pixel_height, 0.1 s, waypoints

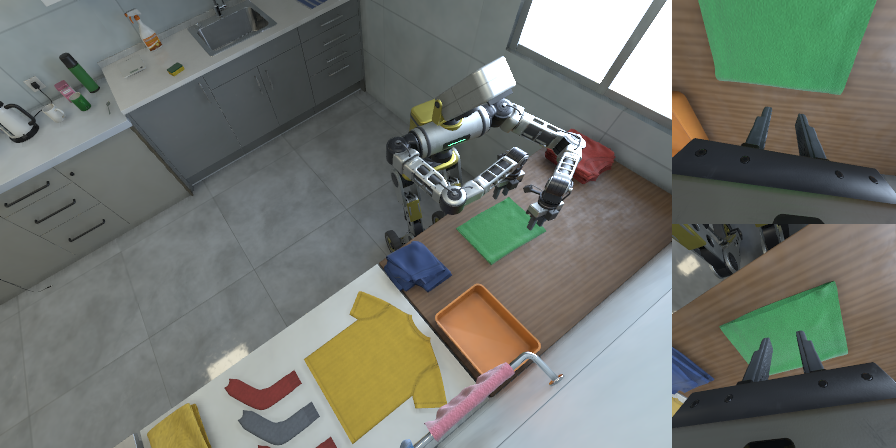R 526 1192 792, -1 100 -8, 94 3 35, 35. L 618 1192 636, -3 99 -16, 93 9 35, 34. Base. Camera 1345, -12 86 50, 99 14 0

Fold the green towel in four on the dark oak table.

R499193153499501499500 L534224152 B534504621
